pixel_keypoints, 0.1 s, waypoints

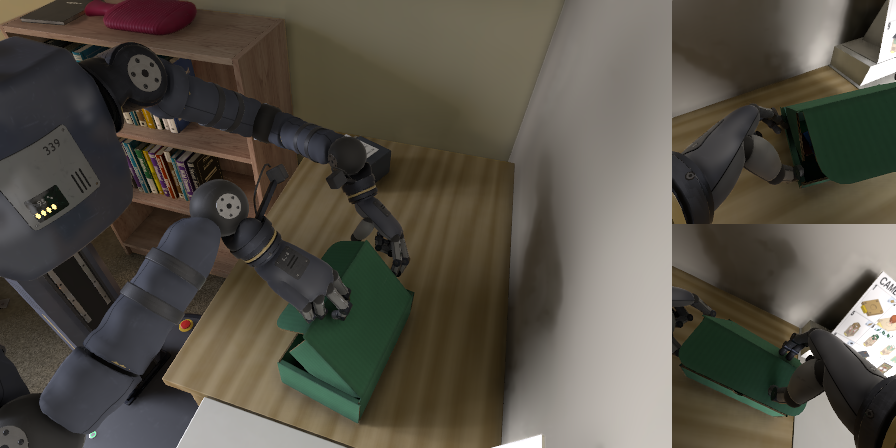R -26 120 650, 12 62 77, 89 28 -37, 51, tips 15 14 124, 24 81 126, 6 79 126, -10 40 66, -21 39 60. L 70 86 809, -22 92 33, -92 -30 24, 63, tips 18 -7 124, 25 -85 125, 6 -85 125, -10 -41 66, -22 -40 59. Base. Camera 1505, -1 -70 -71

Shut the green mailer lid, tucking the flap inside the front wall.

R472566530472620521509640520t499499501i500500500m500500499r500500499l499500500 L548491513515564513551584516t495498500i499500500m500500500r500500499l501500498 B500500499
